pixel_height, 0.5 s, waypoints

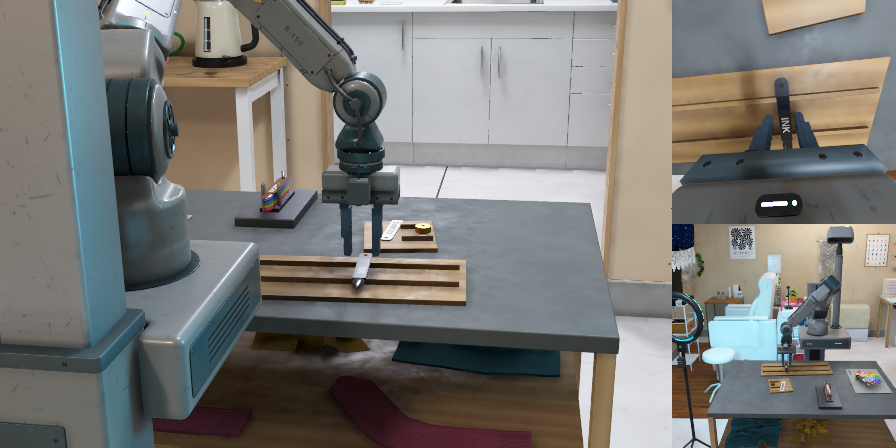R 30 459 1336, 0 100 -1, 99 0 -14, 31. Base. Camera 508, -1 30 95, 100 2 0

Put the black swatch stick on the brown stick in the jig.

R362259027500500500500 B500500500
